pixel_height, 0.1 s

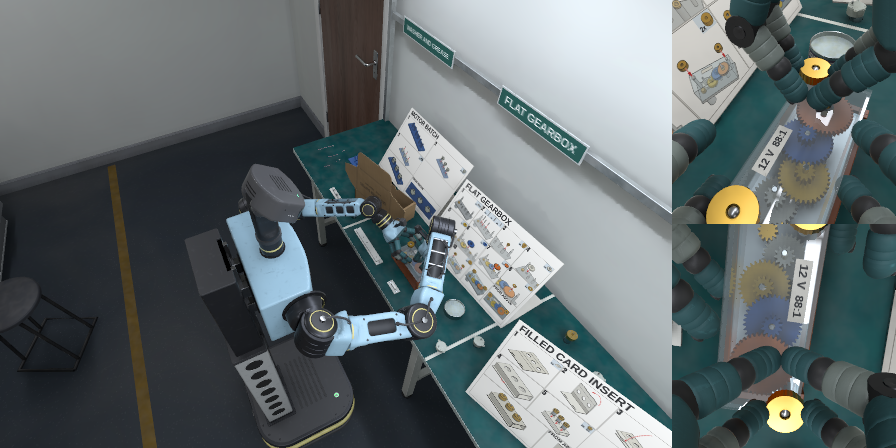R 262 1160 791, -7 99 11, 84 0 54, 0, tips 19 -9 128, 19 6 127, -19 18 131, -19 -17 131. L 224 1171 848, 66 53 -53, -63 0 -78, 75, tips 19 45 131, 19 -46 131, -19 -40 132, -19 40 132. Base. Camera 1259, -3 76 64, 100 4 0

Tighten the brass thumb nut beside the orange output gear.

R428261099501571500508t500497501i500505502m500494498r500507498 L411251088500498500499t500500500i500500500m500514499r500485499 B500500500
